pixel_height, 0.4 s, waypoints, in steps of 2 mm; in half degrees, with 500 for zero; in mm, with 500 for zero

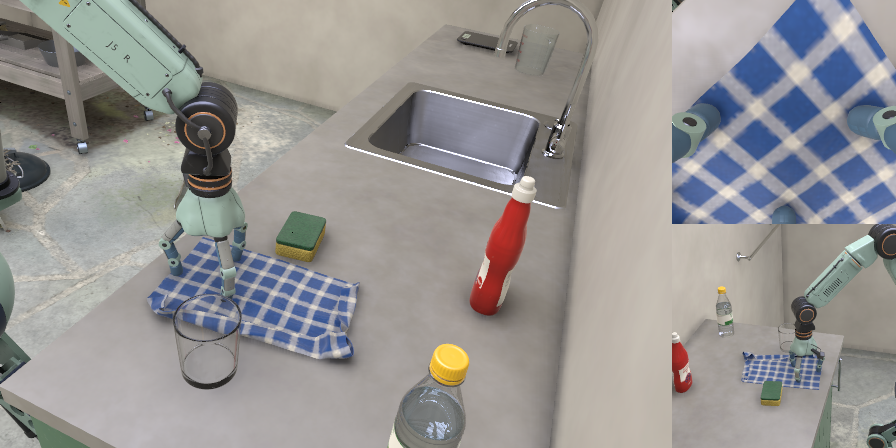R -132 544 639, 0 100 0, 100 0 0, 92, tips 0 -53 147, 45 27 147, -48 28 147. Camera 1469, 6 56 82, 99 -11 0

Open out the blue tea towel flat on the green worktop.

R208267462500500501491t500505500i494496500m505496500
